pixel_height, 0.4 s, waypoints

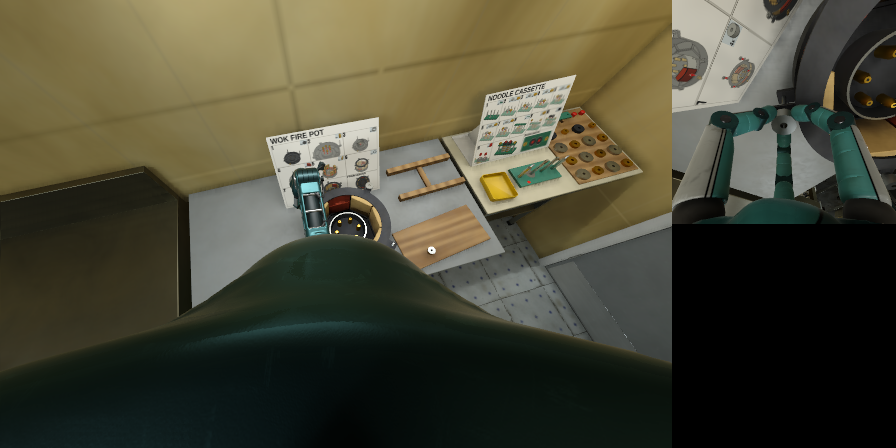R -106 778 442, -1 100 0, 37 0 -93, 21, tips 0 -18 151, 16 9 151, -17 10 152. Base. Camera 911, 0 91 41, 100 0 0

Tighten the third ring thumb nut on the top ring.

R306201134500451499502t500499500i502500500m499501500 B500500500
